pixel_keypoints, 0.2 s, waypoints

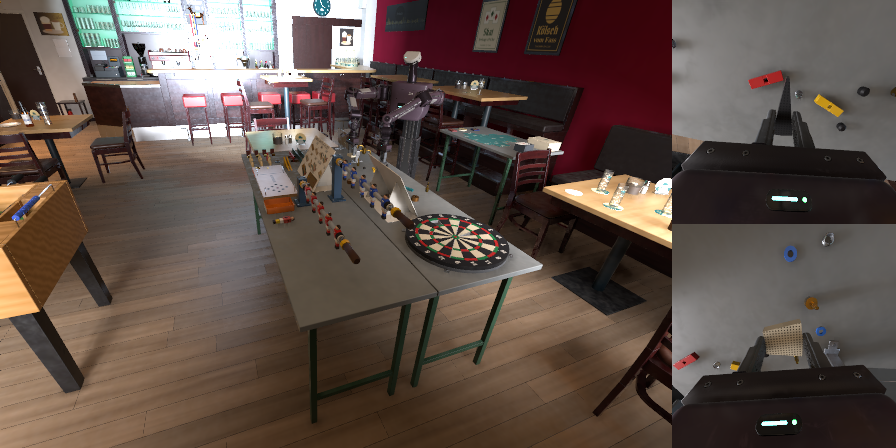R 122 -547 2439, -3 87 50, -47 -45 76, 53. L 342 -468 2312, -3 86 50, -53 -44 73, 23. Base. Camera 852, 2 -87 -50

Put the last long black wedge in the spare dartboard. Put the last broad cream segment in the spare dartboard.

R521372488523397492519394485 L547379499545403496546403502 B500500500
